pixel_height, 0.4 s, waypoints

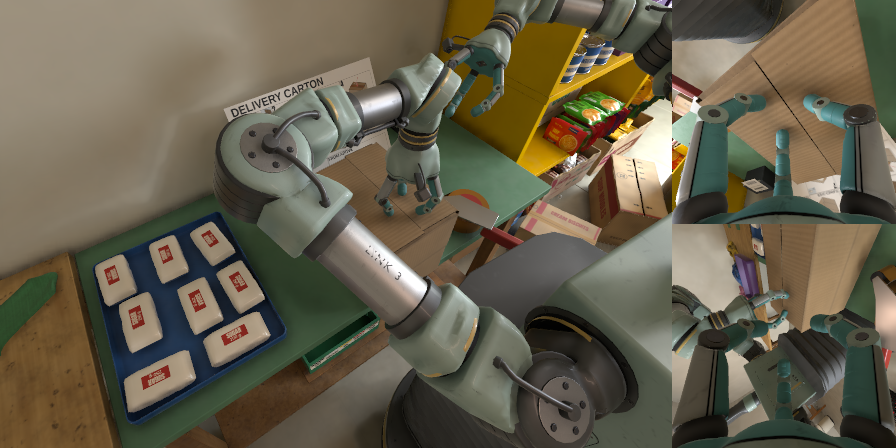R 231 404 629, -54 54 -65, 76 65 -9, 60, tips 0 -29 145, 36 21 147, -38 22 147. L 122 513 465, 0 100 0, -85 0 -52, 50, tips 0 34 147, 28 -16 146, -28 -18 147. Base. Camera 733, -1 78 63, 100 2 0

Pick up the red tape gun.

R471123297491539451509t500486501i500500500m500500500 L403202218500500500501t500500500i500500500m499502500 B500500500
